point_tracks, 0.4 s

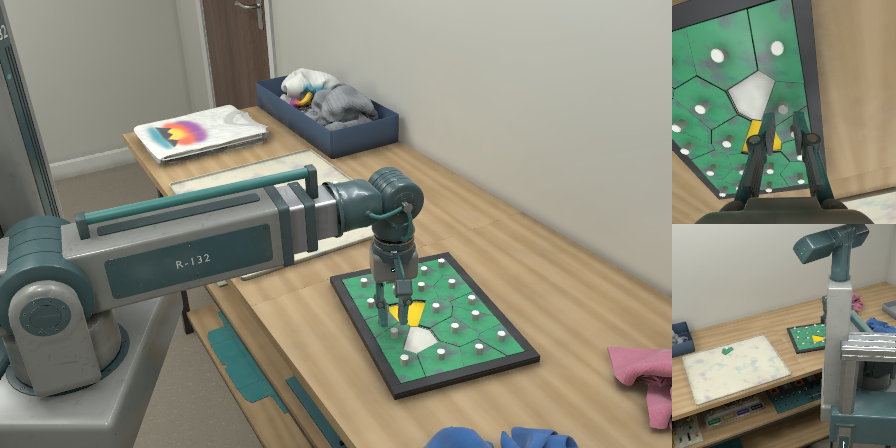R 96 153 1098, 3 87 50, -99 9 -9, 21. Base. Camera 743, -3 -87 -50
0: (392.6, 254.1, 1.038)
1: (403.8, 312.7, 1.100)
2: (380.0, 315.2, 1.096)
base: (0.000, 0.000, 0.000)

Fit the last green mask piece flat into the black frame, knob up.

0: (378.4, 216.1, 1.123)
1: (389.0, 271.2, 1.188)
2: (368.2, 276.1, 1.177)
